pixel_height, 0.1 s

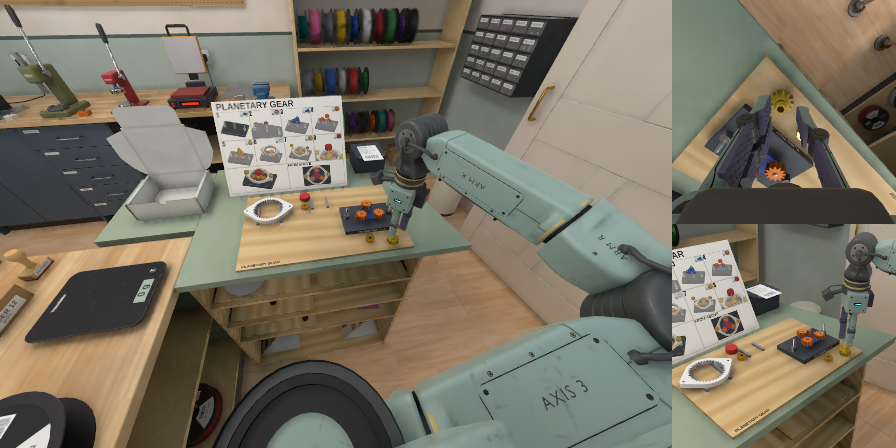R 157 419 412, 1 100 4, -57 4 -82, 28. Camera 490, 0 70 71, 100 0 0

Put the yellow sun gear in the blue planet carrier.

R394230054496500501500
